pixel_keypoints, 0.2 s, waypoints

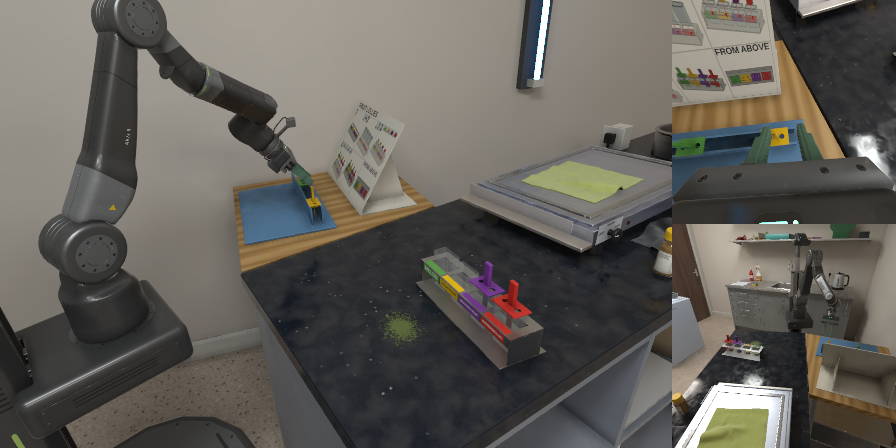R -82 -132 1199, 69 58 44, 22 42 -88, 36. Base. Camera 1366, -8 -89 -45

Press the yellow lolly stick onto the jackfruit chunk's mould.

R436389511466424512469433513
